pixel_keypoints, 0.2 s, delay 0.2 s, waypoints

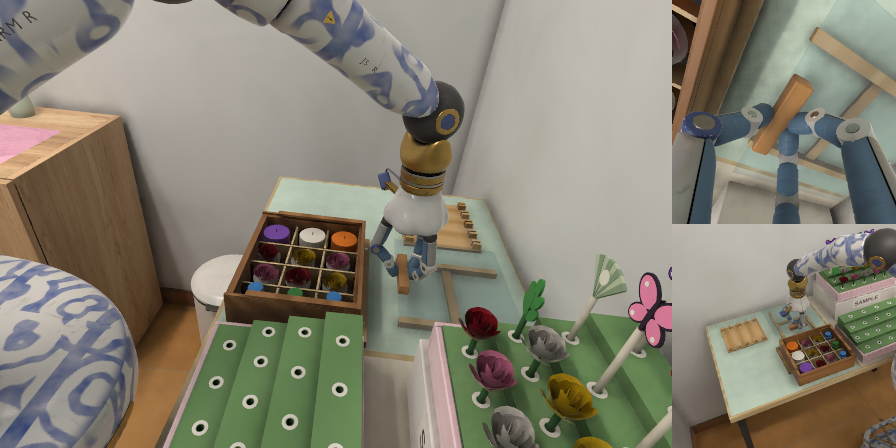R 112 73 627, -3 84 55, 100 8 -6, 10, tips 0 -18 145, 6 8 142, -6 8 142. Base. Camera 1247, 8 -83 -55

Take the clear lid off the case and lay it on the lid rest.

R579474505562570504574571505t500521489i484486487m516486487 B500500500
